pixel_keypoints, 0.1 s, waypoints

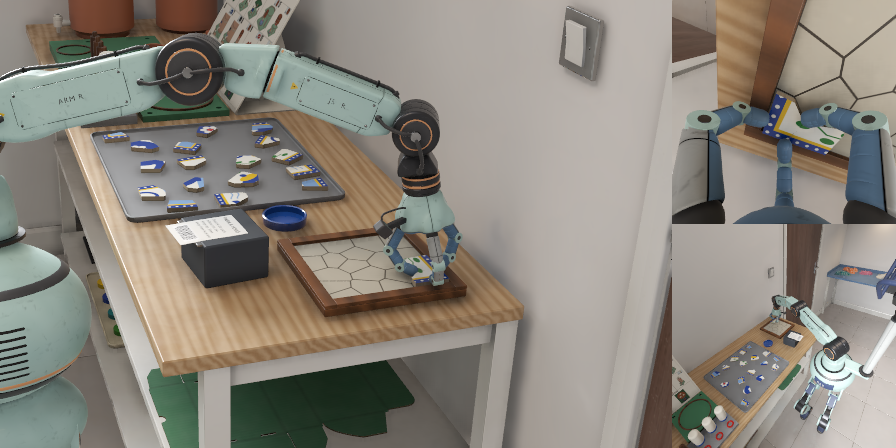R 152 84 1708, 12 92 38, -18 -36 92, 36, tips 0 -26 133, 23 15 133, -21 13 130. Base. Camera 813, 4 -91 -42

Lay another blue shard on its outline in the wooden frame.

R585474500597586501588567499t500500501i499500500m499500502 B500500500
